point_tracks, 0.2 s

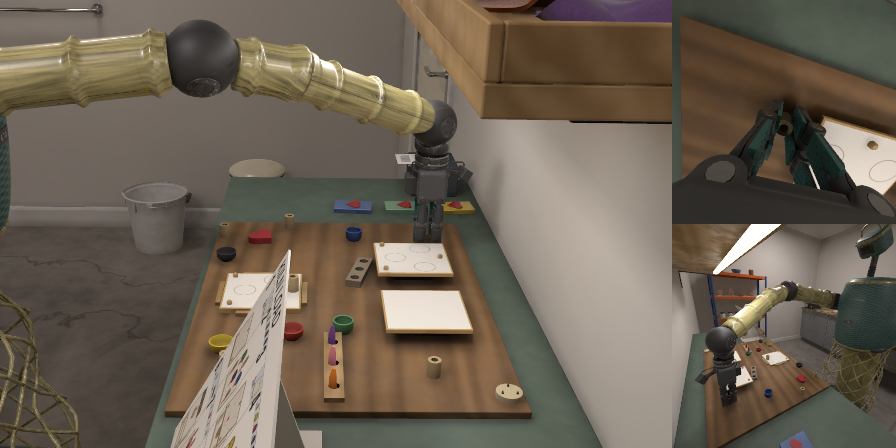R 180 25 1587, -1 92 38, 2 38 -92, 15. Base. Camera 660, 2 -93 -38
0: (429.5, 178.2, 1.542)
1: (425.0, 232.1, 1.604)
2: (427.3, 239.2, 1.571)
base: (0.000, 0.000, 0.000)

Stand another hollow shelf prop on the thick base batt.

0: (429.6, 178.3, 1.542)
1: (425.3, 232.8, 1.602)
2: (427.2, 238.8, 1.574)
